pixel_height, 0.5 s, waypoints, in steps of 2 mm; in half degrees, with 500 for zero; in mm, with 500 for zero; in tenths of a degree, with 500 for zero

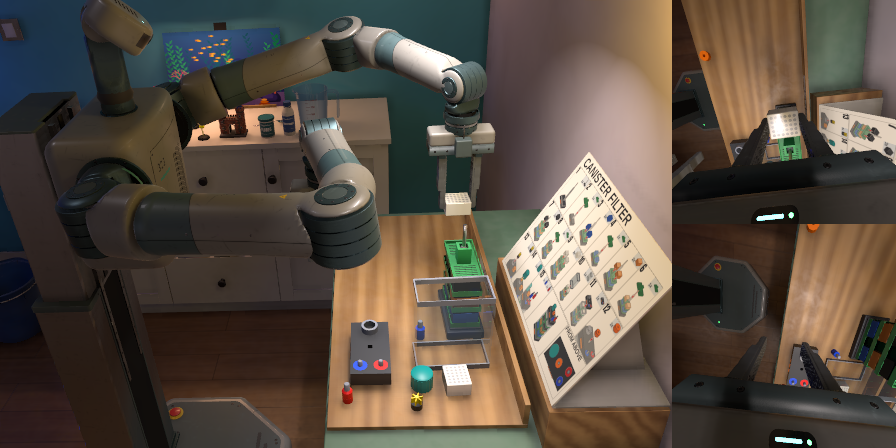R -55 729 1080, 0 100 0, 100 0 -2, 63. L 221 669 1169, 0 100 -1, 100 0 1, 52. Base. Camera 1720, -3 52 85, 100 5 0

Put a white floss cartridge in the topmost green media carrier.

R328253495 L460218518501502500498 B500500500
